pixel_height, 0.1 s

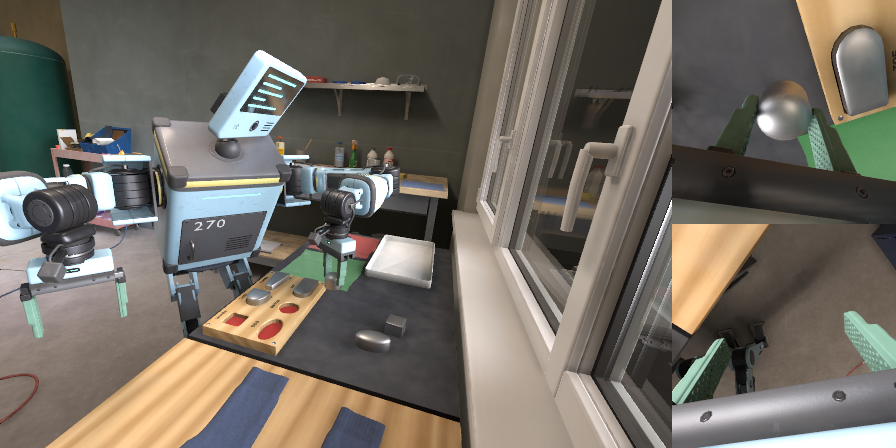R -436 365 504, -1 100 0, -80 0 -60, 110. L 20 398 795, 1 100 1, -60 0 80, 49. Base. Camera 488, 2 30 96, 100 -7 0

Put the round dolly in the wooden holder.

R082317123500500500500 L315278092499500500490 B500500500
